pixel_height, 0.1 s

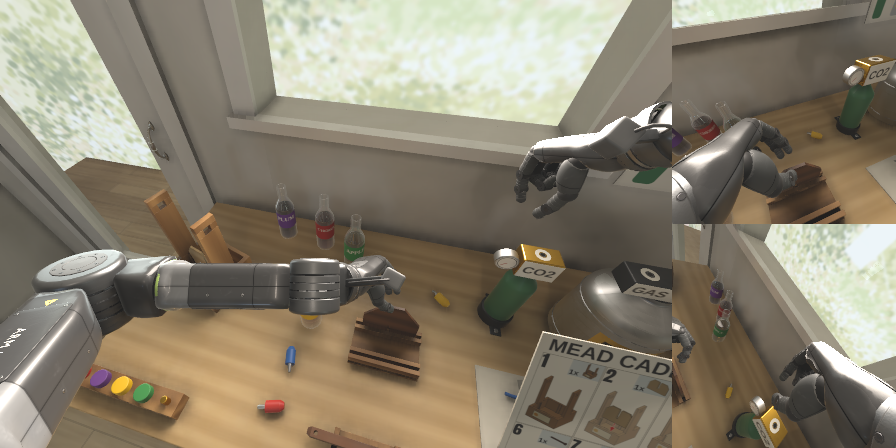R 303 294 329, 0 100 0, -26 0 97, 11, tips 15 29 124, 15 65 126, 6 44 74, -10 40 66, -22 39 60. L 103 496 278, 48 87 -13, -26 0 -96, 24, tips 15 -28 124, 24 -66 126, 6 -66 125, -10 -41 65, -21 -40 59. Base. Head -5 46. Camera 656, 0 72 69, 100 0 0

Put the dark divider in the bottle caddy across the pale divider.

R531202361500500500499t500501500i500500500m500500500r500500500l500500500 L388300149500500500501t500500500i500500500m500500500r500500499l500500500 B500500500
